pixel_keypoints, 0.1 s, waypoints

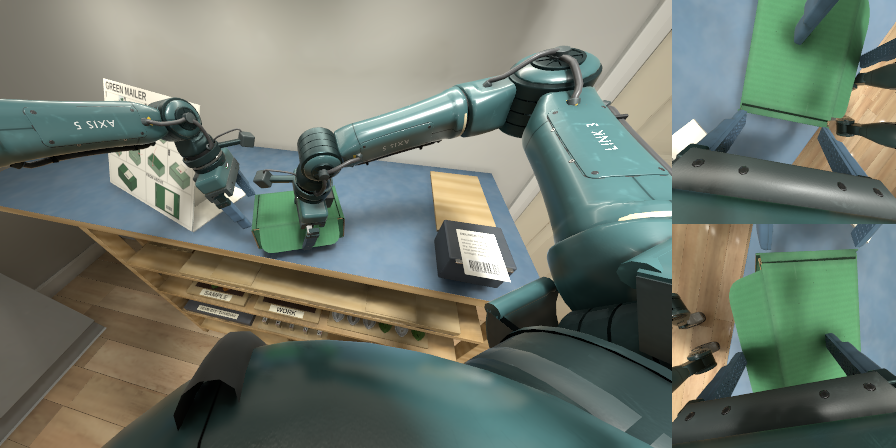R -76 -6 515, -24 47 85, -23 -88 42, 110. L -207 -41 522, 28 62 73, 17 72 -67, 100. Base. Head -22 46. Camera 430, 0 -70 -72

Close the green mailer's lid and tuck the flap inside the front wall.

R475453507472537506463467503 L382423537414509533417457529 B500500500 E501500
